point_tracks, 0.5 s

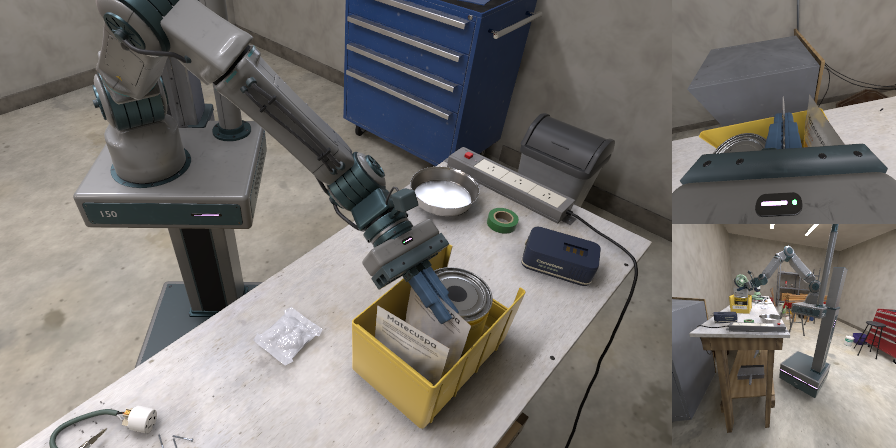R 149 119 677, 54 81 -24, -80 40 -44, 3. Camera 1589, 1 -74 -67
0: (394.6, 238.6, 0.706)
1: (450.2, 306.7, 0.682)
2: (438.4, 314.6, 0.672)

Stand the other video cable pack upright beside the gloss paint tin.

0: (393.7, 244.9, 0.715)
1: (452.2, 309.7, 0.695)
2: (432.9, 322.9, 0.678)
